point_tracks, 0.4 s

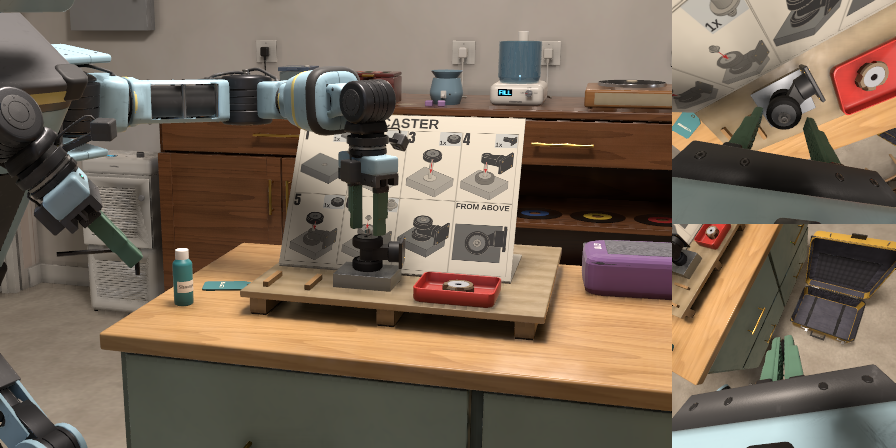R -249 36 1102, 62 71 35, 28 21 -93, 4. L 54 1 1546, 1 98 22, 54 18 -82, 58. Base. Camera 1154, -1 -97 -23
0: (56.8, 181.0, 1.060)
1: (127.9, 250.6, 1.113)
2: (129.4, 255.5, 1.090)
10: (366.6, 153.3, 1.520)
11: (380.2, 227.9, 1.515)
12: (353.8, 219.7, 1.578)
base: (0.000, 0.000, 0.000)

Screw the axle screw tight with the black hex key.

0: (56.8, 180.8, 1.060)
1: (128.0, 250.8, 1.111)
2: (129.2, 254.9, 1.092)
10: (366.6, 153.3, 1.520)
11: (371.9, 225.4, 1.534)
12: (361.6, 222.2, 1.559)
